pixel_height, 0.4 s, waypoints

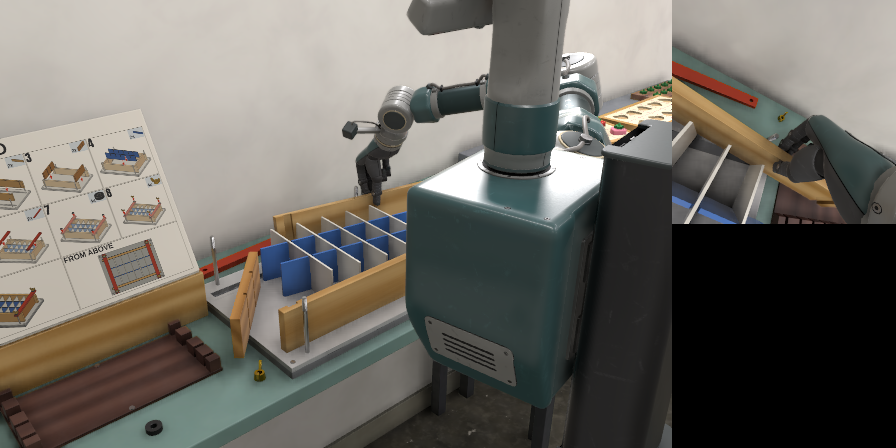R 62 584 1346, 6 99 -13, -45 15 88, 10, tips 15 35 126, 21 60 128, 4 60 128, -10 40 66, -22 39 60. Base. Camera 660, -1 43 90, 100 3 0

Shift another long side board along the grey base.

R374190091509500508490t501526490i499487496m501489496r500500500l501500500 B500500500
